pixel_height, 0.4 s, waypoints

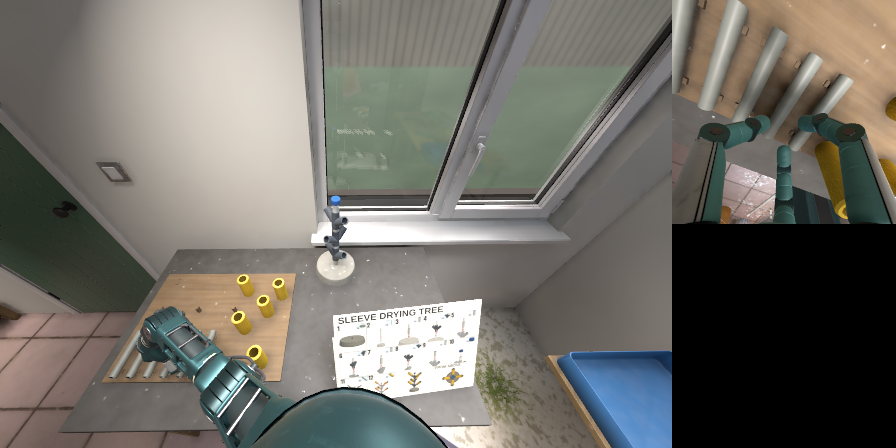R -483 776 229, 0 100 0, 100 0 1, 39, tips 0 -28 153, 24 14 152, -24 14 152. Base. Head 8 43. Camera 849, 0 68 73, 100 0 0

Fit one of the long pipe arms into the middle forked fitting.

R180355067500500500501i500500500m500500500 B500500500 E500500
